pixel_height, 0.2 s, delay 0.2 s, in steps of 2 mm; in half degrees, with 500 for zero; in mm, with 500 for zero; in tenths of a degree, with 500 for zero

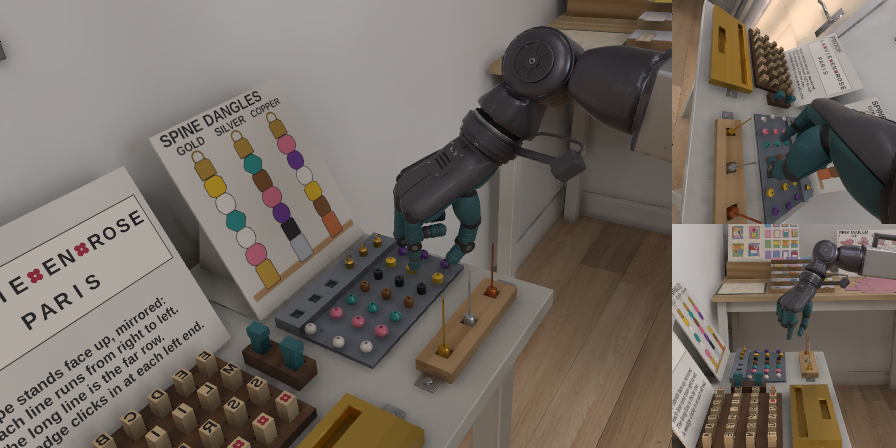R 65 398 575, -5 99 15, -97 -2 -23, 13, tips 18 24 122, 15 67 123, 6 36 87, -9 31 78, -18 32 70. Base. Camera 1300, -5 51 86, 99 11 0

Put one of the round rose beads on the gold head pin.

R388294430480517491499t497502501i500498500m500500500r500500499l500500501 B500500500
